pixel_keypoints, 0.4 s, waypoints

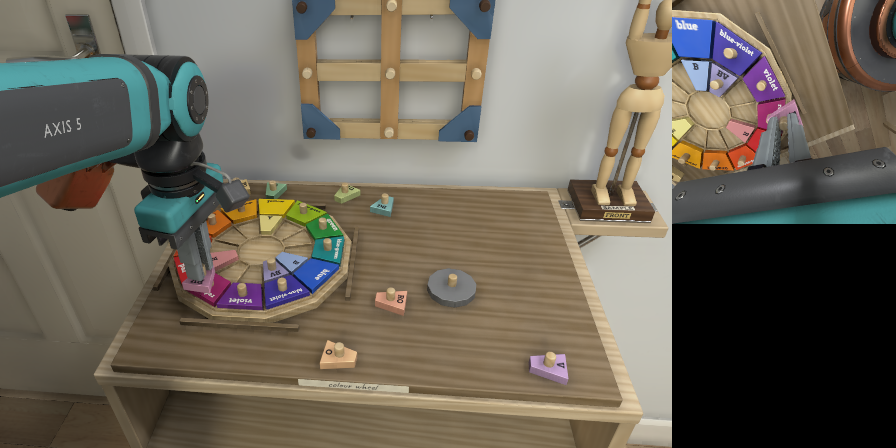R -172 52 682, 4 80 59, -34 57 -75, 11. Camera 541, -4 -80 -60

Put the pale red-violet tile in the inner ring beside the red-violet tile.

R374408581396517565385527583
